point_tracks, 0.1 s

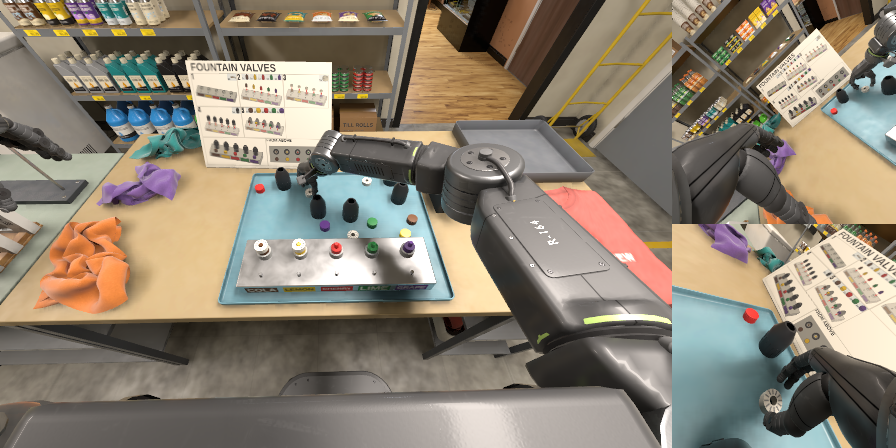R -78 -106 698, 0 60 80, -58 -65 49, 37, tips 13 15 104, 20 64 105, 6 64 105, -8 34 55, -18 33 50. L -408 -64 323, 0 60 80, 3 80 -60, 81, tips 13 10 103, 18 -89 104, 3 -89 105, -11 -90 102, -24 -88 86. Base. Head -1 53. Camera 528, 0 -60 -80
0: (304.2, 152.6, 0.603)
1: (313.7, 192.5, 0.684)
2: (303.4, 181.5, 0.712)
3: (0.013, 0.015, 0.104)
4: (0.020, 0.064, 0.105)
5: (0.006, 0.064, 0.105)
6: (-0.008, 0.034, 0.055)
7: (-0.018, 0.033, 0.050)
10: (-92.6, 80.6, 0.227)
11: (4.6, 203.7, 0.292)
12: (59.5, 153.0, 0.353)
13: (0.013, 0.010, 0.103)
14: (0.018, -0.089, 0.104)
15: (0.003, -0.089, 0.105)
16: (-0.011, -0.090, 0.102)
17: (-0.024, -0.088, 0.086)
base: (0.000, 0.000, 0.000)
head: (-0.024, 0.924)

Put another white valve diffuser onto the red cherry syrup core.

0: (304.8, 157.9, 0.614)
1: (313.8, 196.3, 0.697)
2: (304.1, 185.6, 0.724)
4: (0.020, 0.063, 0.105)
5: (0.006, 0.063, 0.105)
7: (-0.017, 0.033, 0.050)
10: (-93.0, 80.7, 0.227)
11: (4.3, 203.9, 0.292)
12: (59.4, 153.1, 0.353)
